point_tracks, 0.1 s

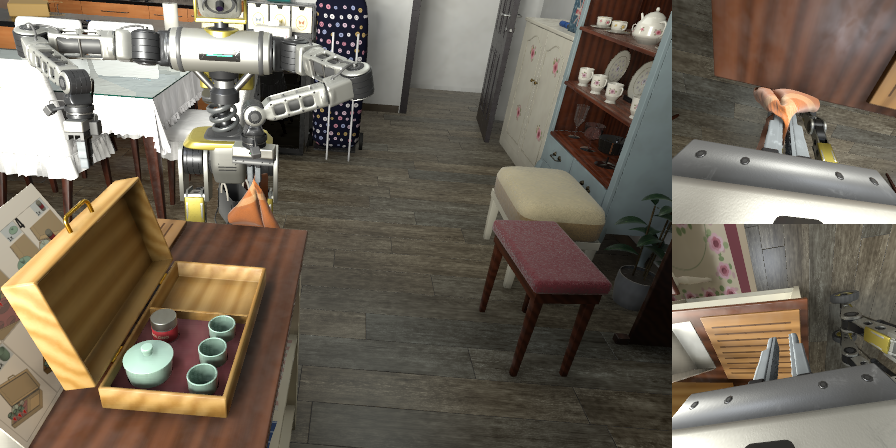R -665 -165 1337, -6 92 39, -8 -40 91, 16. L -227 -106 1400, -7 87 49, -100 -8 1, 6. Base. Camera 726, 6 -87 -48
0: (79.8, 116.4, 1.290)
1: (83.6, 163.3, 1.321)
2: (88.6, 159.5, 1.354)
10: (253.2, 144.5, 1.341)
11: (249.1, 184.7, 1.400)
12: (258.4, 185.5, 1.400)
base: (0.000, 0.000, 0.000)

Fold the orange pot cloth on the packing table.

0: (79.7, 116.4, 1.290)
1: (83.5, 163.3, 1.321)
2: (88.6, 159.5, 1.354)
10: (250.9, 151.6, 1.317)
11: (246.8, 192.3, 1.375)
12: (256.1, 193.1, 1.375)
